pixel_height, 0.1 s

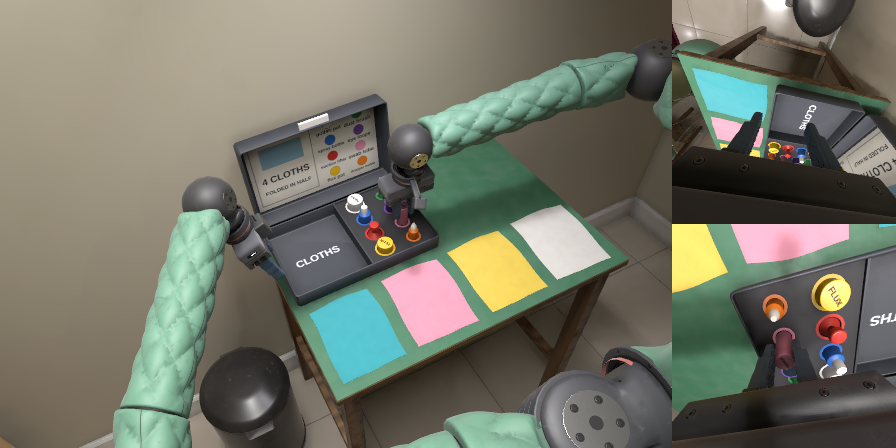R 72 883 842, -5 99 13, -91 0 -41, 24. L -199 804 654, 31 94 14, -41 0 91, 59. Camera 959, -7 73 68, 100 9 0

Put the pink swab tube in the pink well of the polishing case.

R402212070500500500497 L270260155
